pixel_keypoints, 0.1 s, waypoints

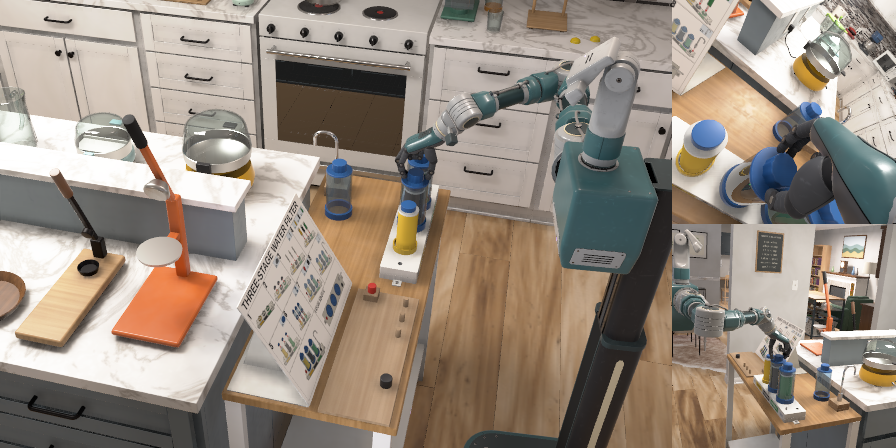R 216 -135 2028, -1 79 61, -97 -14 17, 46, tips 15 16 125, 24 77 126, 7 77 125, -10 40 63, -21 39 58. Base. Camera 2185, 2 -80 -60

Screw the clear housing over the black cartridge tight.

R582365500589422505569424495t500501500i500499500m500500500r500500501l500500501 B500500500
